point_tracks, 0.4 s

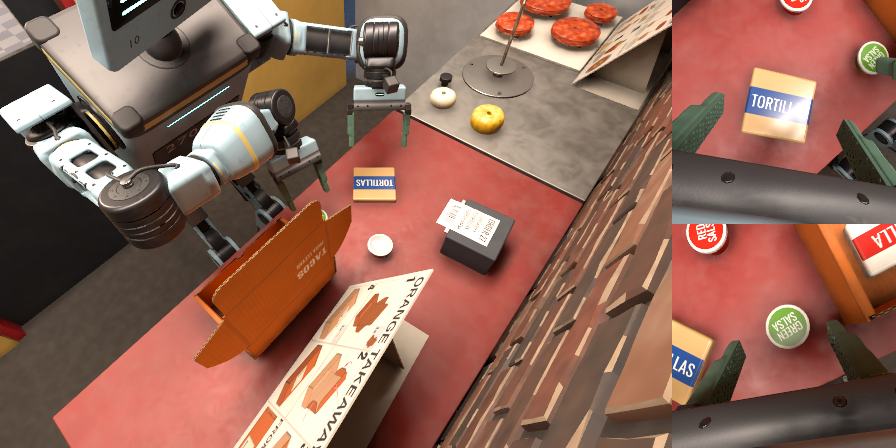R -63 -65 822, 31 79 54, -83 50 -25, 80. L 97 -194 834, 2 88 47, -100 -1 7, 110. Base. Camera 1543, -5 -54 -84
0: (287.7, 147.7, 0.757)
1: (325.6, 184.4, 0.834)
2: (288.6, 205.2, 0.809)
10: (378.6, 85.3, 0.778)
11: (348.8, 140.1, 0.839)
12: (404.9, 139.9, 0.830)
base: (0.000, 0.000, 0.000)

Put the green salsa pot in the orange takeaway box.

0: (292.1, 160.1, 0.781)
1: (328.4, 194.8, 0.858)
2: (292.5, 215.2, 0.833)
10: (378.6, 85.4, 0.779)
11: (348.9, 140.2, 0.839)
12: (404.9, 140.0, 0.831)
